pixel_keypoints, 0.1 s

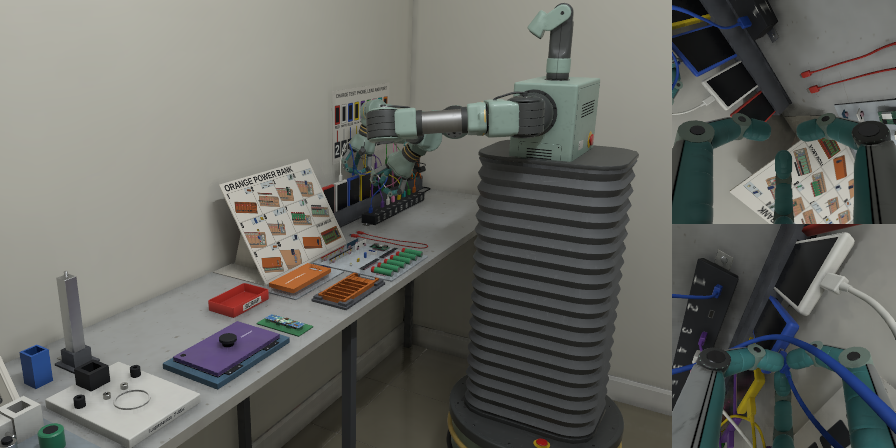R 62 -184 2350, -29 86 41, -79 -46 41, 7, tips 0 -9 132, 11 5 132, -12 6 132. L 144 -122 2128, -56 61 56, 63 76 -19, 29, tips 0 22 132, 20 -11 133, -19 -12 133. Base. Camera 679, 0 -96 -29

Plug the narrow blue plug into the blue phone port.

R526379501518426502514423500t500516486i476488478m524487478 L565406500549453500537432501t500500500i500501500m501501500 B500500500
